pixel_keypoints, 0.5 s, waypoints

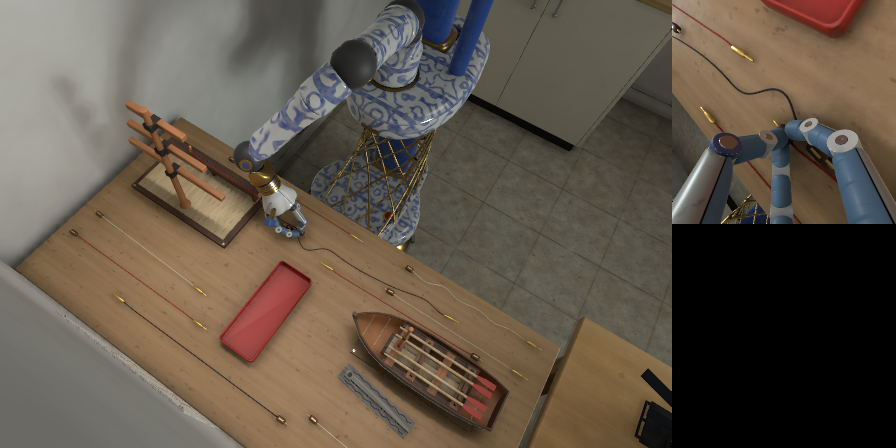R -98 13 1265, 42 68 59, -71 -16 69, 3, tips 0 -4 143, 12 3 146, -12 3 146. Base. Camera 1152, 6 -47 -88

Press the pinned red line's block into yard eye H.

R440460504464508506461507502t500505497i480494488m520494488 B500500500
